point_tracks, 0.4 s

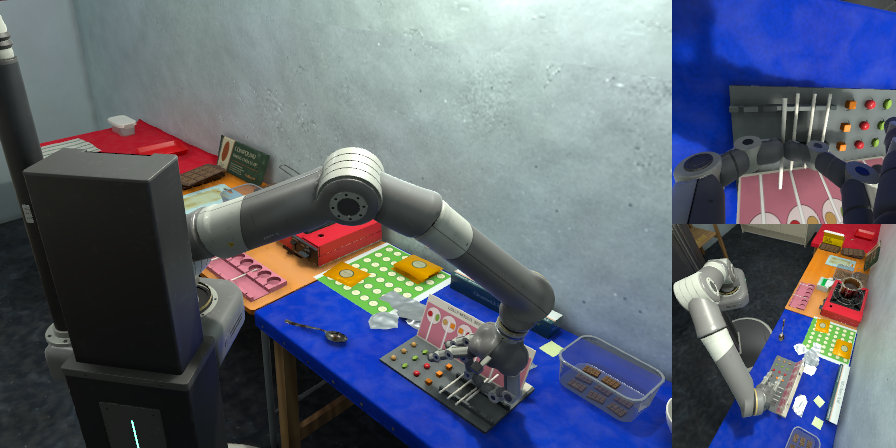R 308 346 1213, -15 78 61, -65 -54 53, 0, tips 0 -12 158, 30 115 165, 0 8 160, -30 115 165. Base. Camera 917, -1 -89 -46
0: (498.6, 349.9, 1.140)
1: (483.9, 389.7, 1.208)
2: (476.4, 383.1, 1.218)
3: (0.000, -0.012, 0.158)
4: (0.030, 0.115, 0.165)
5: (0.000, 0.008, 0.160)
6: (-0.030, 0.115, 0.165)
base: (0.000, 0.000, 0.000)

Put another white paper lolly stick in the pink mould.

0: (498.9, 348.3, 1.138)
1: (484.0, 388.2, 1.206)
2: (476.6, 381.7, 1.217)
3: (0.000, -0.011, 0.157)
4: (0.030, 0.114, 0.166)
5: (0.000, 0.005, 0.159)
6: (-0.030, 0.114, 0.166)
